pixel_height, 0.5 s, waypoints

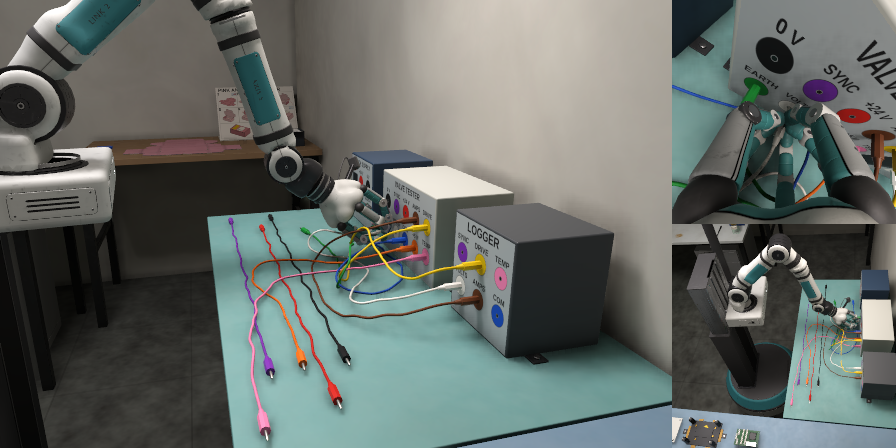R 94 334 1051, 78 60 18, 4 25 -97, 6, tips 0 -10 142, 10 -3 143, 5 7 141, -5 13 143, -12 -7 143. Base. Camera 393, 0 29 96, 100 1 0

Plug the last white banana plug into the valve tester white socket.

R385230057500500500498t500515490i477507482m488483484r513477480l525512481 B500500500
